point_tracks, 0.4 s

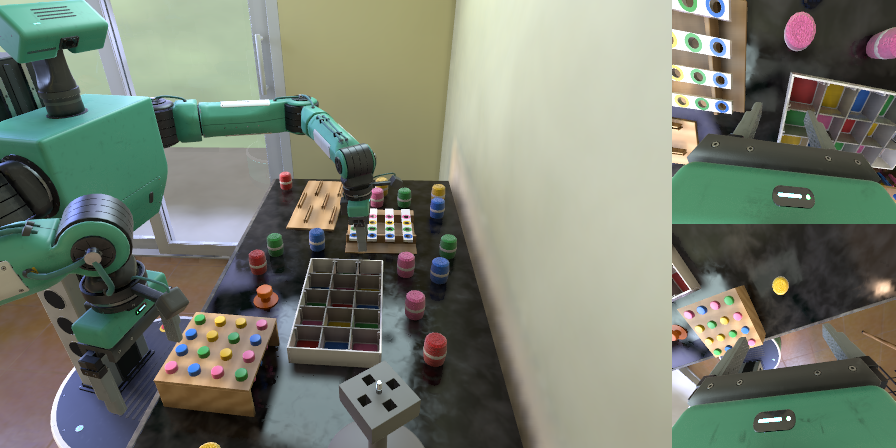R -252 189 566, 3 86 51, -27 50 -82, 110. L 68 36 1065, 12 86 50, -11 51 -85, 63. Base. Camera 684, -4 -86 -51
0: (119.8, 295.8, 0.504)
1: (174.7, 330.2, 0.620)
2: (111.9, 406.6, 0.513)
10: (357.7, 194.9, 1.005)
11: (361.2, 246.7, 1.030)
12: (362.9, 228.9, 1.101)
base: (0.000, 0.000, 0.000)

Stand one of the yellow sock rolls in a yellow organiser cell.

0: (119.9, 295.4, 0.504)
1: (174.8, 330.1, 0.619)
2: (111.9, 406.3, 0.513)
10: (375.4, 179.8, 1.076)
11: (383.1, 228.2, 1.098)
12: (383.4, 212.6, 1.169)
